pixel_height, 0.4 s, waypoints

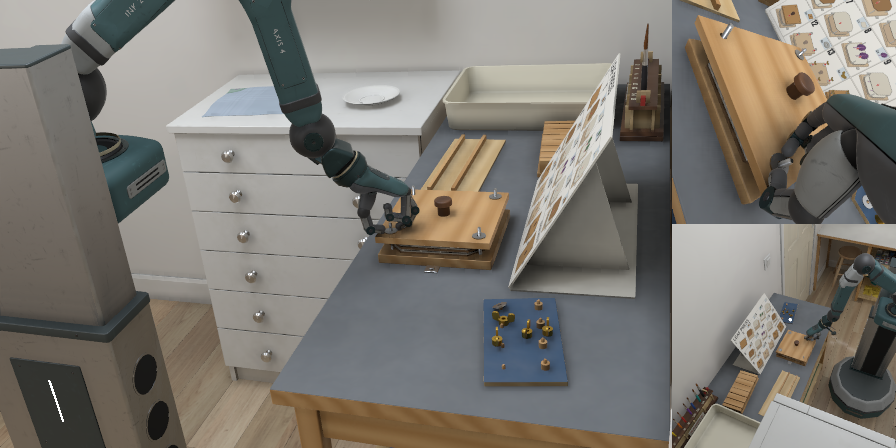R 18 662 1288, 2 100 -8, 98 0 19, 9, tips 18 30 107, 18 63 108, 6 44 64. Base. Camera 711, -5 44 90, 99 12 0

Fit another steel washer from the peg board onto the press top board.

R390233049500501500507t499495500i499505500m500500500 B500500500
